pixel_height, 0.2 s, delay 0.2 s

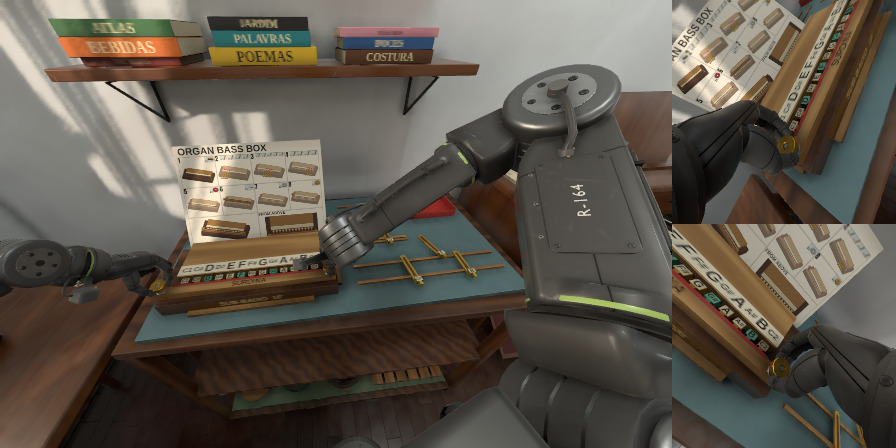R -16 423 343, 1 100 -1, -22 1 98, 21, tips 13 23 104, 20 57 105, 5 57 105, -8 33 49, -18 33 44. L -391 422 289, -1 100 -1, -39 -1 -92, 21, tips 13 -23 104, 20 -56 104, 5 -57 104, -8 -34 49, -18 -35 44. Base. Head -24 40. Camera 520, 0 64 77, 100 0 0

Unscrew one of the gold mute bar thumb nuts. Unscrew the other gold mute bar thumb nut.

R329266097500423501485t502520493i499492498m500490496r500501499l500500500 L158285099500426499485t501482494i499507498m500507498r500500500l500500500 B500500500 E501500
